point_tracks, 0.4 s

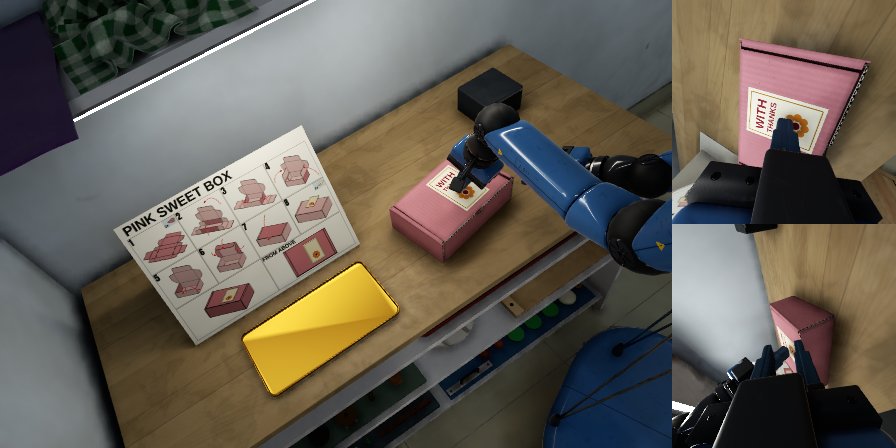R 396 -109 1026, -68 -12 72, 42 75 52, 30. L 270 -86 1068, -4 38 92, 68 68 -25, 0. Base. Camera 927, -19 -59 -78
0: (587.2, 172.9, 0.939)
1: (523.7, 160.6, 1.013)
2: (529.1, 179.8, 1.039)
10: (477.6, 154.7, 0.957)
11: (464.0, 186.2, 1.065)
12: (457.0, 180.1, 1.070)
base: (0.000, 0.000, 0.000)

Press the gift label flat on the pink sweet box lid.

0: (587.5, 173.1, 0.938)
1: (523.9, 160.7, 1.012)
2: (529.2, 179.9, 1.038)
10: (490.2, 164.1, 0.947)
11: (475.1, 194.9, 1.055)
12: (468.0, 188.6, 1.060)
